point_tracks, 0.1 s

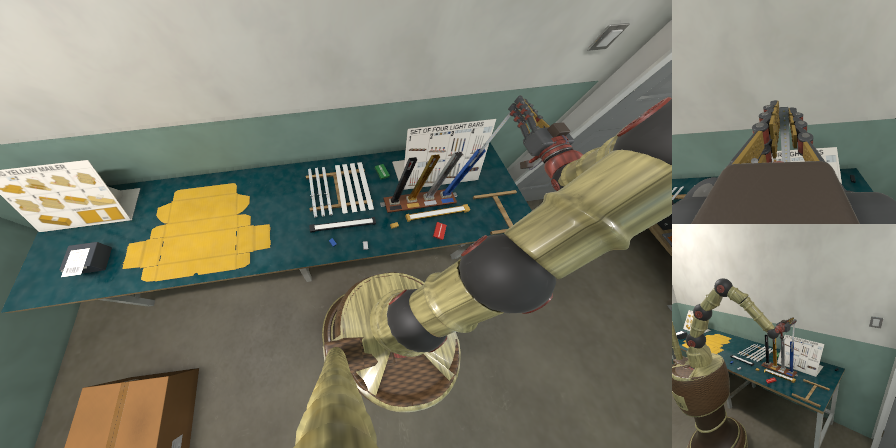R 575 -366 695, -15 -90 42, 99 -12 10, 14. Base. Head -9 64. Camera 1727, 0 -43 -90
0: (541.0, 133.1, 0.645)
1: (515.3, 105.3, 0.693)
2: (525.3, 104.5, 0.697)
base: (0.000, 0.000, 0.000)
head: (-0.151, 1.121)

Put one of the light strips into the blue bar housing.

0: (534.5, 139.3, 0.666)
1: (511.1, 111.8, 0.715)
2: (518.9, 111.2, 0.717)
